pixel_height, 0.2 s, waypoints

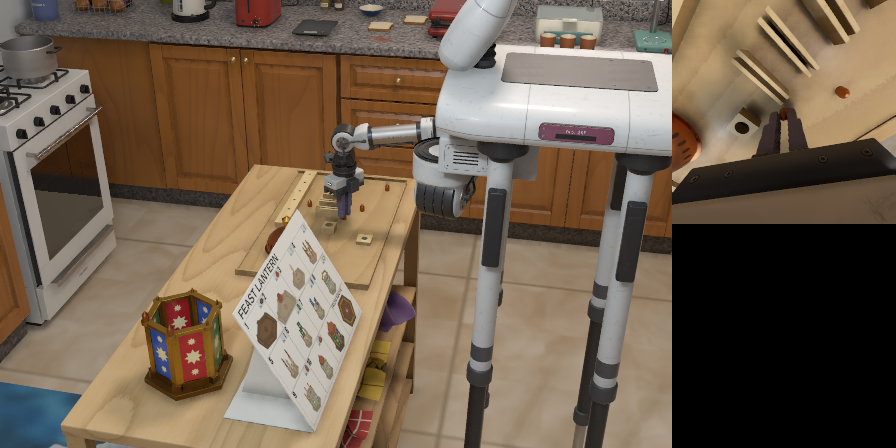R 5 1139 2092, -1 100 -1, 73 1 69, 11. Base. Camera 1181, -1 49 87, 100 2 0

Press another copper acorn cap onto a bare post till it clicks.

R341201077500499499489 B500500500
